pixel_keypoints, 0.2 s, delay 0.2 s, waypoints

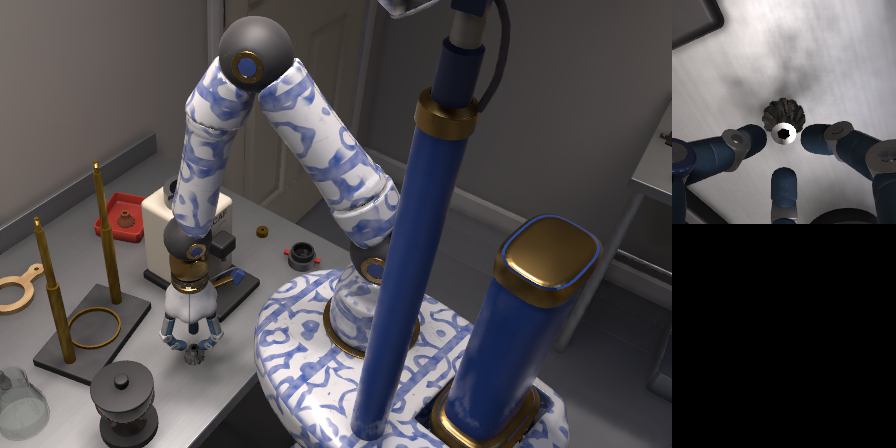R -256 204 1254, -11 73 67, 10 68 -73, 27, tips 0 -22 146, 18 11 147, -18 11 147. Base. Camera 1073, 11 -74 -67

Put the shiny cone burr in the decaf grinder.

R356617515358668512357696516t500501500i500500499m500500500 B500500500
